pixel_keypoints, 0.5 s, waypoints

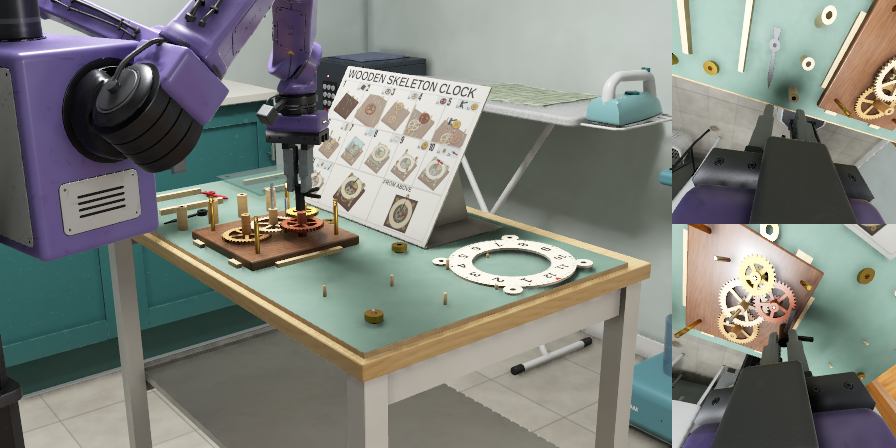R -62 -68 1460, 2 96 29, 95 7 -31, 14. L -306 -111 1615, 3 95 30, 69 20 -70, 30. Base. Camera 501, -2 -95 -30

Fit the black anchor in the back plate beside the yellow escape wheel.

R448314570449411571453413567 L331315500344414500329407500 B500500500
